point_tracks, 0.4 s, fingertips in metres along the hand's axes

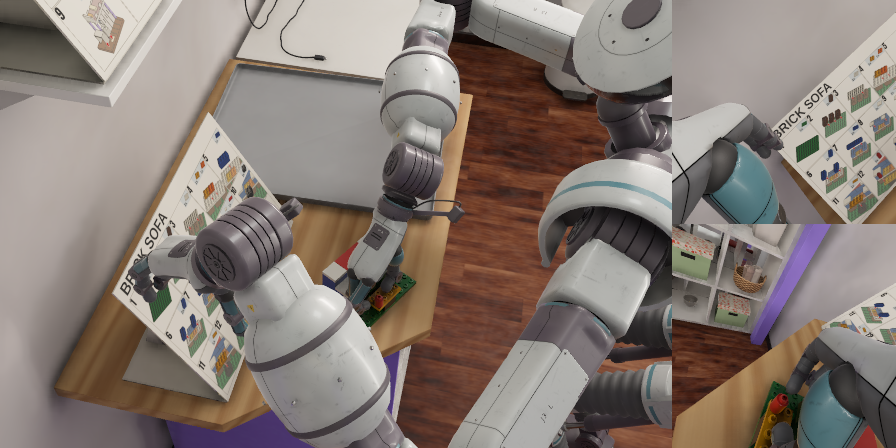R 69 137 1412, 1 71 70, -69 51 -52, 23, tips 24 28 133, 25 87 135, 9 54 89. L -193 112 1076, 0 66 75, 87 37 -32, 119, tips 21 14 152, 30 -130 154, 6 -130 154. Base. Camera 1183, 1 -66 -75
0: (374.9, 252.9, 1.327)
1: (380.6, 291.4, 1.423)
2: (365.2, 304.5, 1.401)
3 thumb: (0.024, 0.028, 0.133)
4 index: (0.025, 0.087, 0.135)
5 middle: (0.009, 0.054, 0.089)
10: (183.8, 248.7, 0.986)
11: (237.6, 324.1, 1.053)
12: (156.0, 284.2, 1.098)
13 thumb: (0.021, 0.014, 0.152)
14 index: (0.030, -0.130, 0.154)
15 middle: (0.006, -0.130, 0.154)
base: (0.000, 0.000, 0.000)

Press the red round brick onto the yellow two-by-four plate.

0: (374.8, 258.0, 1.337)
1: (380.1, 296.2, 1.432)
2: (365.5, 308.7, 1.411)
3 thumb: (0.025, 0.030, 0.133)
4 index: (0.025, 0.088, 0.135)
5 middle: (0.009, 0.054, 0.092)
10: (183.8, 248.7, 0.986)
11: (237.7, 324.1, 1.053)
12: (156.1, 284.2, 1.098)
